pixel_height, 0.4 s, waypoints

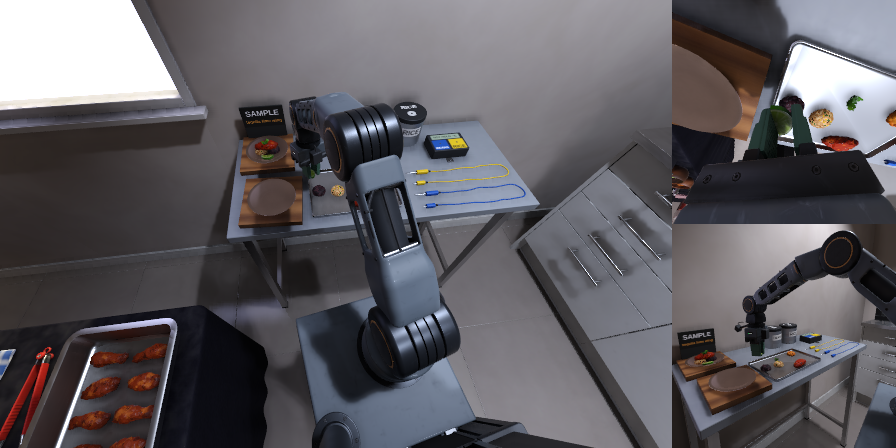R -79 565 585, 0 100 -8, 81 5 59, 20. Base. Camera 645, 0 83 56, 100 0 0

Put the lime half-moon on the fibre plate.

R298174089493583491498
